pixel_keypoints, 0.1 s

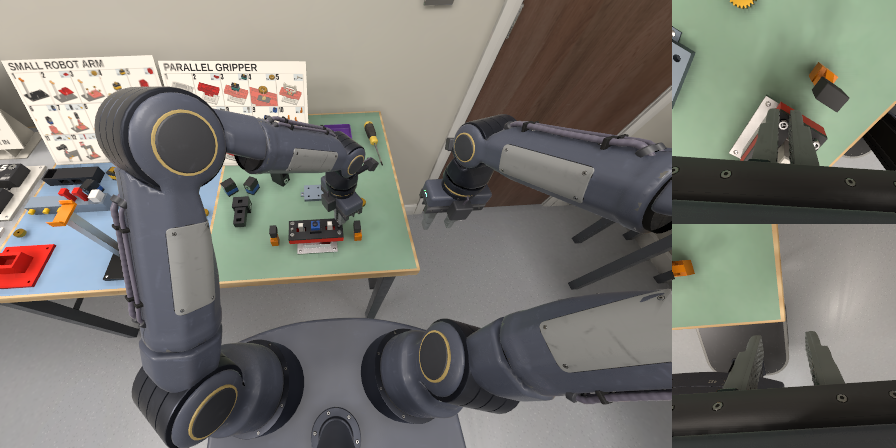R 222 -3 588, 0 53 85, 100 -6 4, 40. L 12 -17 710, 0 52 85, 53 72 -44, 9. Base. Head -4 58. Camera 670, 0 -53 -85

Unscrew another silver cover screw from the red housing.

R621443500 L504445500505493503501484497
